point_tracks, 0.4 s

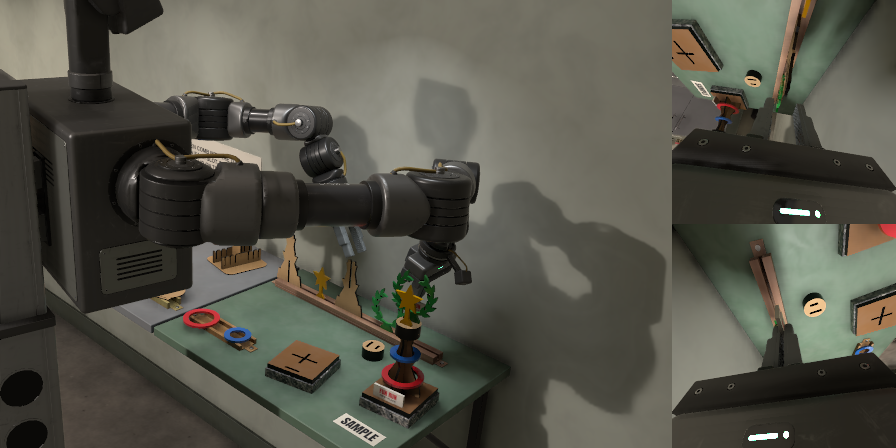R 154 154 1512, -27 79 54, -66 26 -70, 3. L 39 54 1616, 34 94 0, 67 -24 70, 28. Base. Camera 817, 6 -93 -37
0: (432.4, 253.8, 1.446)
1: (415.4, 298.4, 1.520)
2: (408.6, 302.2, 1.504)
10: (334.4, 195.3, 1.616)
11: (360.8, 245.2, 1.633)
12: (346.0, 251.3, 1.599)
base: (0.000, 0.000, 0.000)

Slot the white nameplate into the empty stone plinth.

0: (376.5, 231.9, 1.427)
1: (361.6, 277.1, 1.503)
2: (355.6, 280.9, 1.488)
10: (334.5, 195.1, 1.615)
11: (360.9, 245.1, 1.633)
12: (346.1, 251.2, 1.599)
